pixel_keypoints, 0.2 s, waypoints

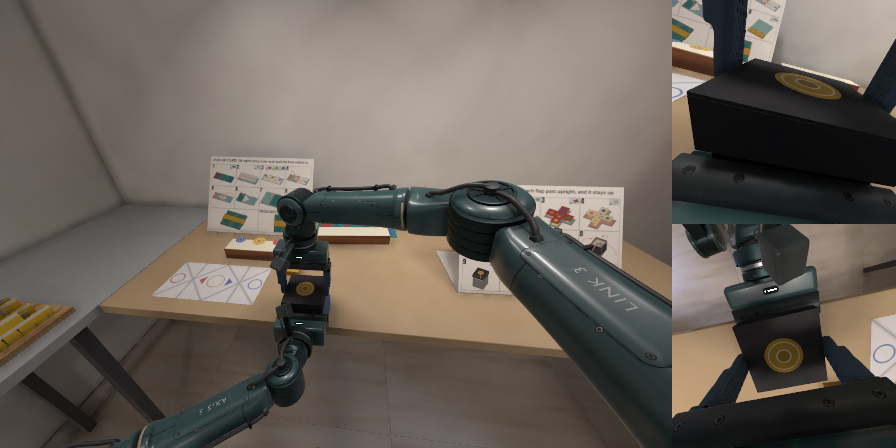R -72 151 527, 0 88 48, -100 -4 8, 90. L -69 196 587, 9 -37 92, 100 3 -9, 84. Base. Camera 1279, 0 -87 -50

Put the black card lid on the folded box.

R465531502490596501448593500 L461668502497612500448608504 B500500500
